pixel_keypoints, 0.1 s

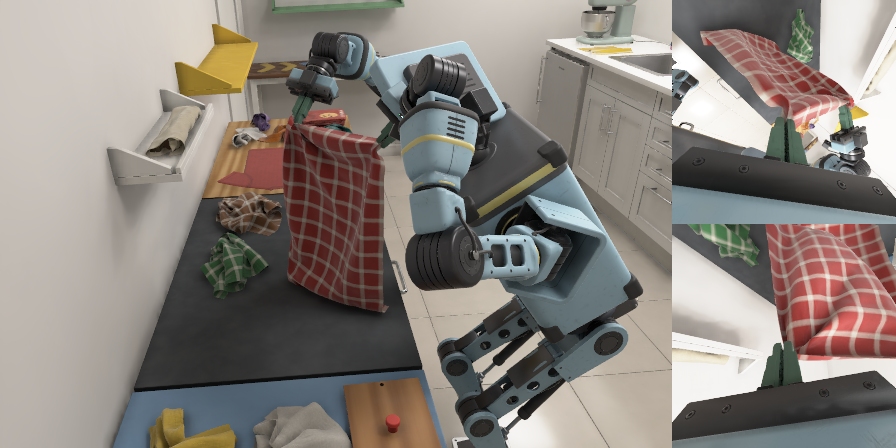R -94 -241 1279, -39 90 -21, 90 32 -31, 2. L 99 -171 1105, -37 36 85, -66 -75 3, 2. Base. Camera 1600, -4 -88 -46

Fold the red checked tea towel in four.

R474298499452362498458363500 L570337497540383496545391496 B500500500
